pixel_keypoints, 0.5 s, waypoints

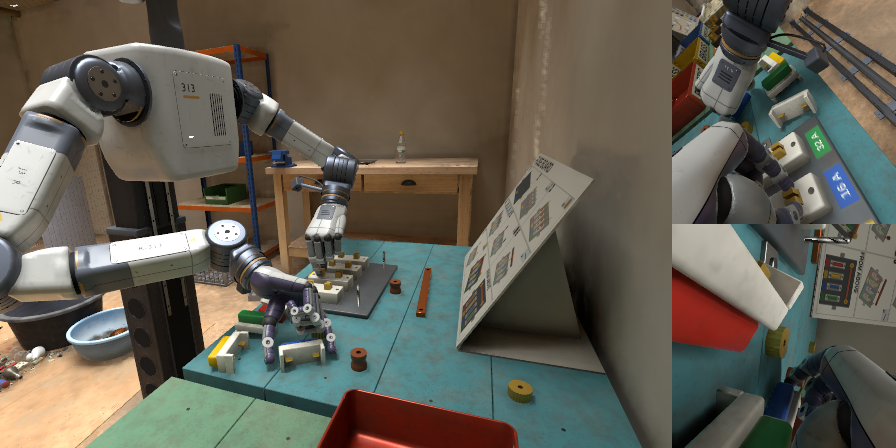R -52 190 552, 19 78 -59, 98 -9 19, 53, tips 15 0 124, 15 93 126, 6 43 74, -10 41 66, -21 39 60. L -32 95 787, 4 97 24, 34 -24 91, 3, tips 15 -33 124, 16 -58 125, 7 -45 63, -10 -43 56, -22 -42 51. Base. Camera 1138, -5 -97 -25

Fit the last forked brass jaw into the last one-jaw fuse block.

R455582500443692501487681499t500505500i500496500m500500500r500500500l500500500 L481484501485564497483567504t500499499i500500500m500500500r500500500l500500500 B500500500
